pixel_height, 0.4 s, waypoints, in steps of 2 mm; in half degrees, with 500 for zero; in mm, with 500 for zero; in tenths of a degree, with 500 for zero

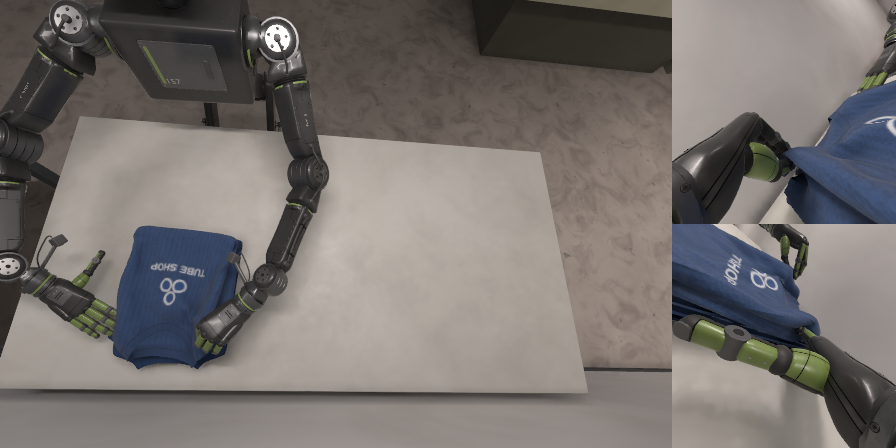R -537 937 53, 22 96 -15, 81 -27 -52, 96, tips 122 3 32, 27 144 97, 3 154 101, -18 145 97, -40 121 88. L -242 834 -30, -48 75 -46, 54 66 51, 1, tips 15 -34 125, 21 -50 126, 4 -49 127, -12 -47 121, -28 -49 109. Base. Camera 1740, 9 95 31, 100 -10 0

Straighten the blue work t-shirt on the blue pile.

R105303402500500500500t500499500i500499501m500498502r500500500l500501498 L202337454499500501499t501484495i499508497m500506497r500500500l500500500 B500500500
